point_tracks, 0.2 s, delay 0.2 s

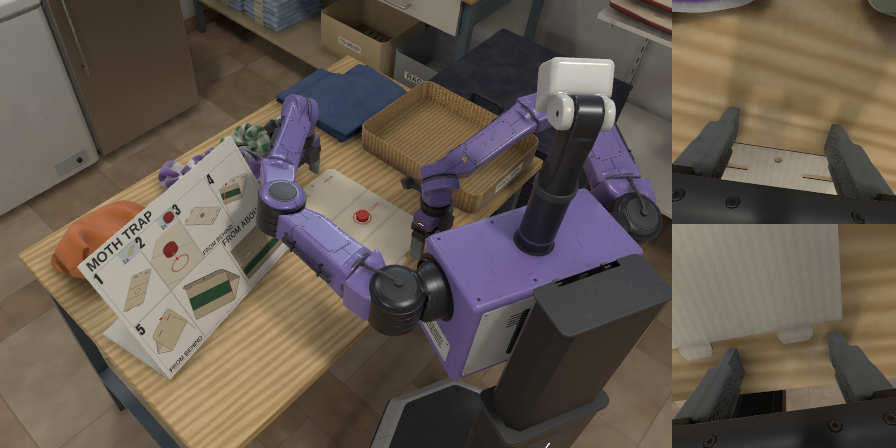R 216 44 1438, -1 66 75, 65 -57 50, 79. L -87 -121 1580, -1 66 75, 65 -57 50, 80. Base. Camera 1921, 1 -66 -75
0: (433.3, 207.0, 1.348)
1: (414.3, 254.0, 1.413)
2: (438.6, 229.5, 1.463)
10: (299.7, 141.1, 1.489)
11: (314.2, 166.1, 1.605)
12: (287.8, 186.6, 1.554)
base: (0.000, 0.000, 0.000)

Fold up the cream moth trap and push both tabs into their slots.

0: (429.0, 204.1, 1.354)
1: (410.3, 251.1, 1.419)
2: (434.5, 226.8, 1.469)
10: (303.1, 143.2, 1.484)
11: (317.4, 168.2, 1.600)
12: (291.0, 188.9, 1.549)
